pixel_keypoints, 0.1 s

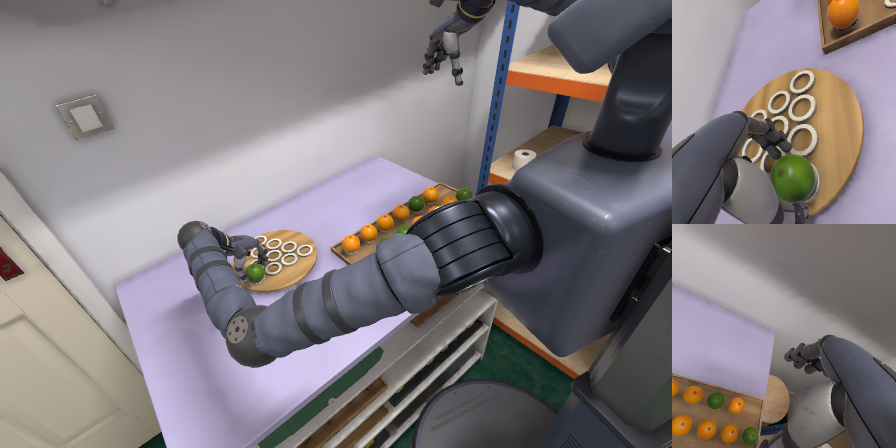R 246 -345 804, 11 78 62, -38 -54 75, 96, tips 15 -12 123, 21 106 124, 4 106 125, -13 107 122, -28 104 102. L -222 123 943, 11 78 62, -46 59 -66, 54, tips 15 -12 124, 24 -81 125, 6 -81 125, -10 -41 58, -22 -40 53. Base. Camera 706, -11 -78 -62

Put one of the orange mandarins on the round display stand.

R609187500 L409504491412571488430541495t500501500i500499500m500500500r500501505l501500503 B500500500
